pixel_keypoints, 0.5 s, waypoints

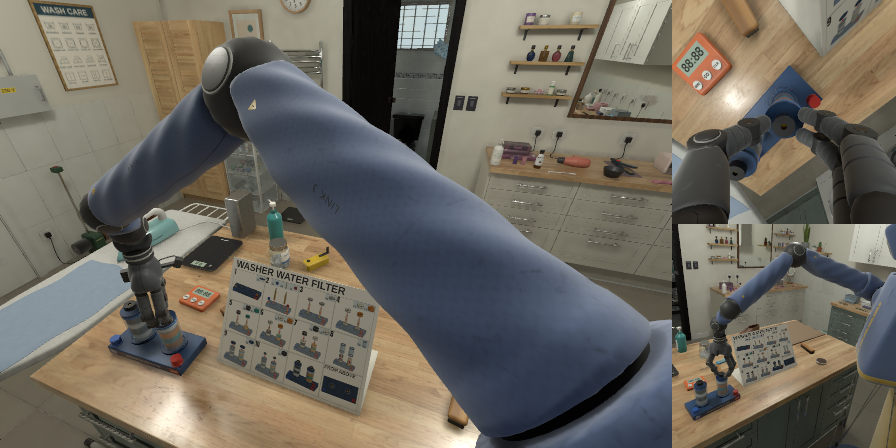R -464 234 816, 0 86 51, 38 47 -80, 34, tips 0 -29 176, 15 28 178, -15 27 178. Base. Camera 780, 0 -86 -51

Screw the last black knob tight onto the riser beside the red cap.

R312577498319625480333632518m500499500 B500499500
